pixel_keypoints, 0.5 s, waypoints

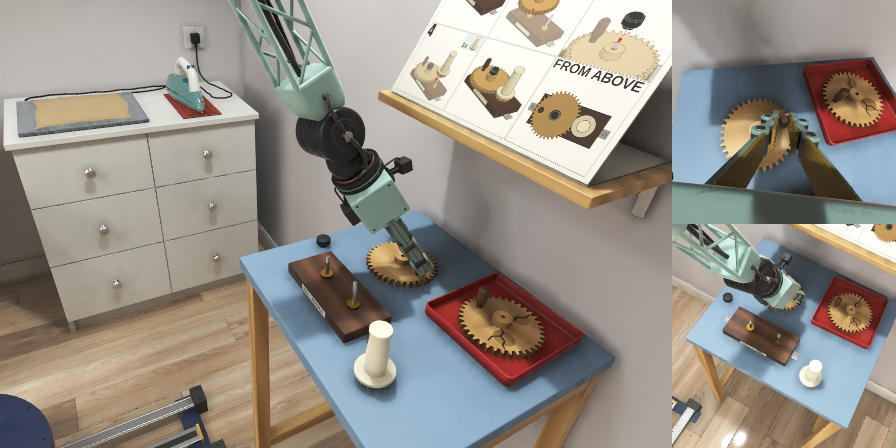R 165 71 931, 52 64 57, 24 53 -81, 18. Camera 594, 6 -84 -53

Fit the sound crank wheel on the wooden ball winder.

R551482487576536485582548492
